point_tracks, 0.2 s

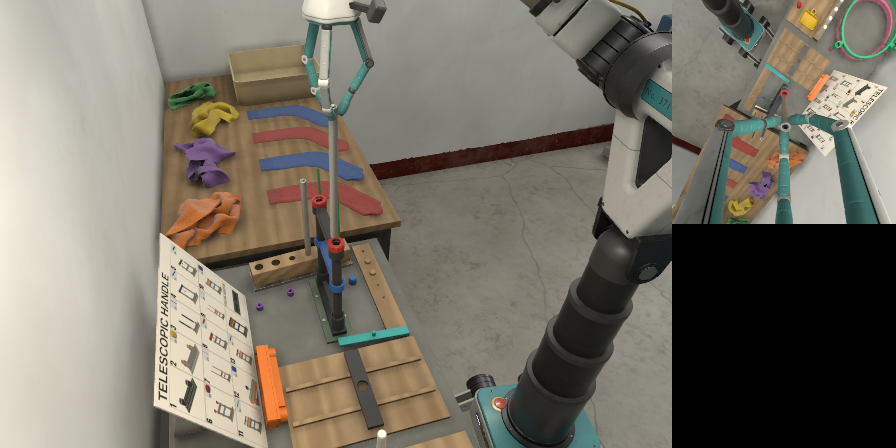R -4 -187 770, 1 76 65, -96 20 -21, 11, tips 0 -11 199, 12 7 199, -10 6 198. Base. Camera 951, -2 -76 -65
0: (331.6, 34.6, 0.692)
1: (341.7, 107.8, 0.774)
2: (323.6, 110.5, 0.767)
3: (0.000, -0.011, 0.199)
4: (0.012, 0.007, 0.199)
5: (-0.010, 0.006, 0.198)
base: (0.000, 0.000, 0.000)

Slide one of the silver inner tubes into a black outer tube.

0: (332.1, 34.7, 0.691)
1: (339.1, 108.5, 0.771)
2: (327.4, 110.3, 0.767)
3: (0.000, -0.006, 0.198)
4: (0.005, 0.003, 0.197)
5: (-0.003, 0.004, 0.196)
